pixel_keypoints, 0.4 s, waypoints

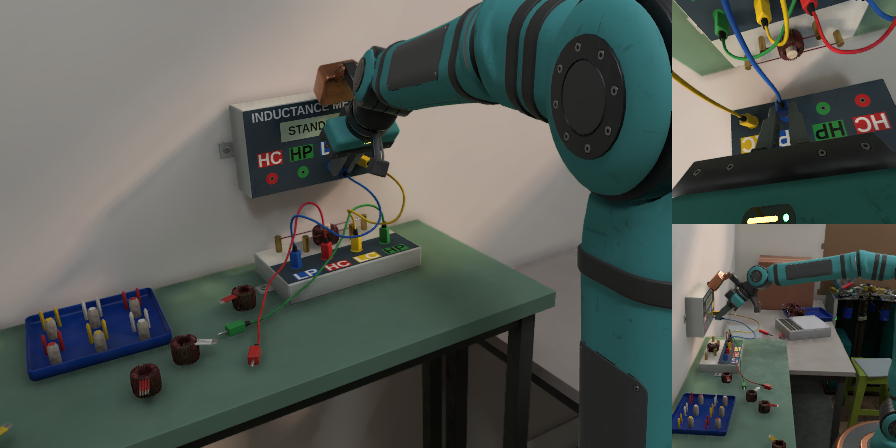R 9 -98 1079, -29 45 85, -88 22 -42, 13. Camera 488, -6 -93 -37

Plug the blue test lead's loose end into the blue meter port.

R526349506508408503498412508
